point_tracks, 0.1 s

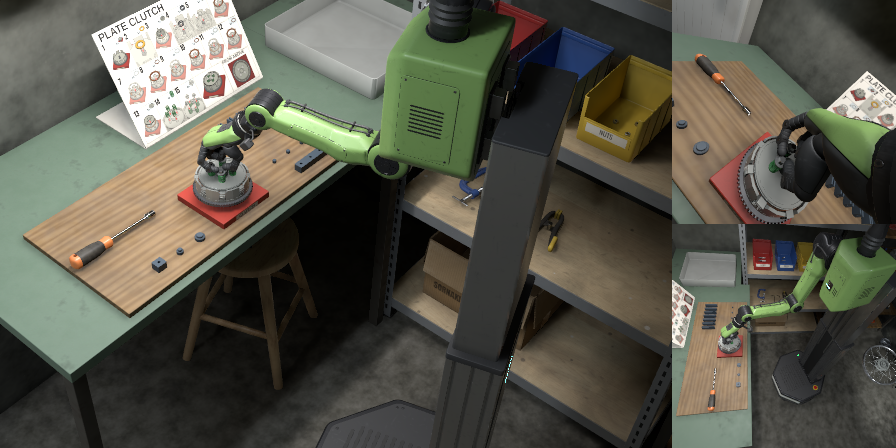R -257 -118 2077, -4 72 69, -92 -30 25, 0, tips 10 37 106, 26 52 108, 6 45 70, -10 41 62. Base. Camera 2317, 4 -73 -69
0: (217.3, 127.4, 1.994)
1: (223.7, 171.3, 2.074)
2: (215.7, 168.8, 2.079)
3: (0.010, 0.037, 0.106)
4: (0.026, 0.052, 0.108)
5: (0.006, 0.045, 0.070)
6: (-0.010, 0.041, 0.062)
base: (0.000, 0.000, 0.000)

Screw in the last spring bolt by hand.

0: (217.5, 127.6, 1.995)
1: (223.9, 171.5, 2.075)
2: (216.0, 169.0, 2.080)
3: (0.016, 0.042, 0.105)
4: (0.022, 0.046, 0.105)
5: (0.006, 0.045, 0.069)
6: (-0.010, 0.041, 0.061)
